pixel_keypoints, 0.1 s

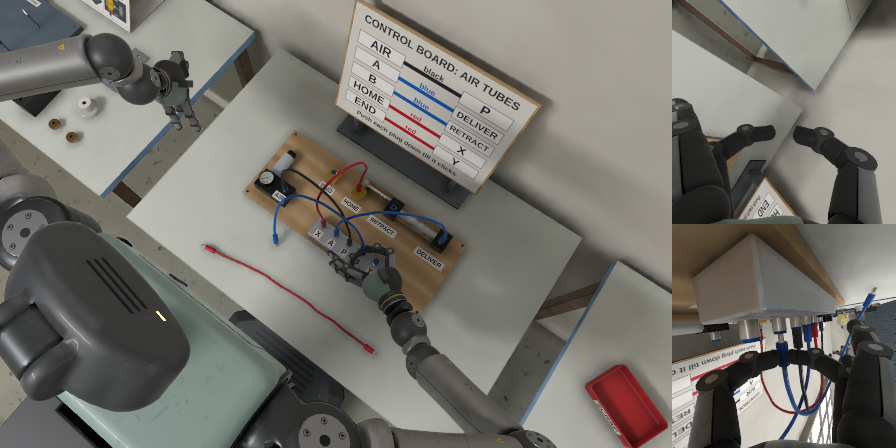R 63 59 1137, -39 -71 58, -91 37 -16, 6, tips 0 -14 129, 23 77 146, 0 10 131, -23 77 145. L -345 -327 1091, 8 -29 95, 3 -95 -30, 18, tips 0 19 129, 23 -100 131, 0 -16 130, -23 -102 129. Base. Camera 1182, -1 -30 -95

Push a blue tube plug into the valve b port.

R547595502529534502521538503t500512494i500500499m500484490r500501500 L329289501351273500352303501t500500499i500497497m500499500r500500500 B500500500
